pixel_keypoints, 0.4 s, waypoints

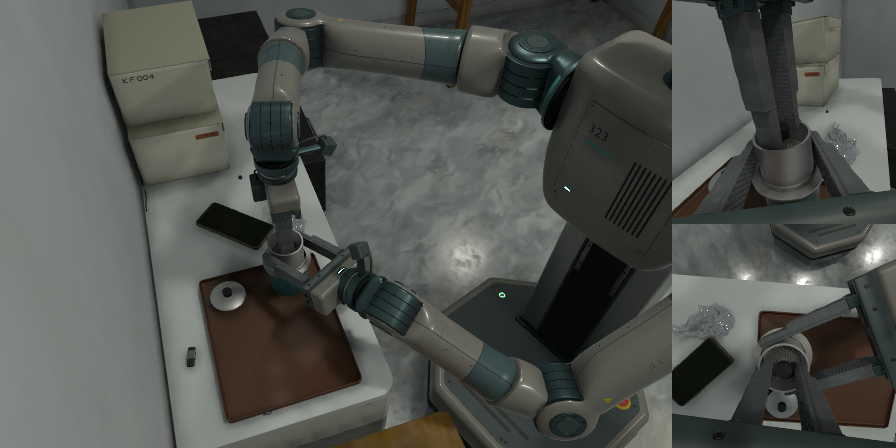R -93 27 1001, 0 66 75, 24 73 -64, 29. L -96 46 1026, -72 -34 61, 67 -55 49, 65. Camera 913, 1 -66 -75

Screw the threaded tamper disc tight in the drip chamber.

R444453500437516491461527511 L493573500462518498433553503
